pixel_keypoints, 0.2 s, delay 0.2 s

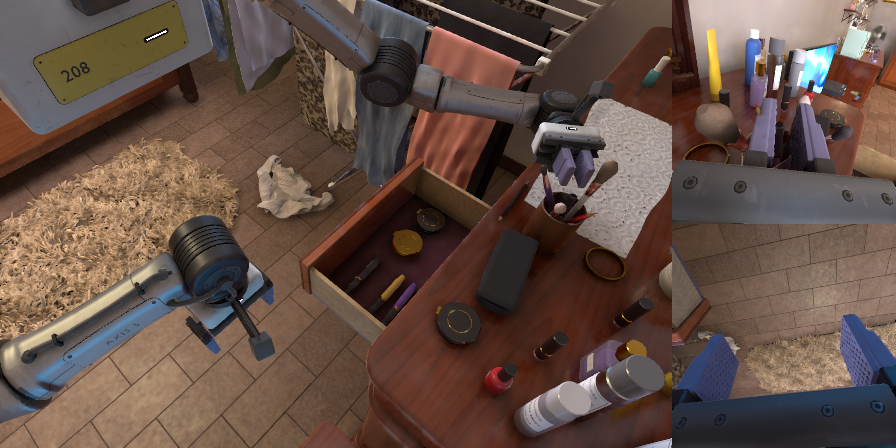R -150 140 620, -1 59 81, -68 59 -44, 94. L 386 -81 657, -17 72 -67, -98 -13 11, 17. Base. Camera 782, 1 -59 -81

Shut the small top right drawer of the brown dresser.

R383579501 L710290474713367503736369508 B500500500
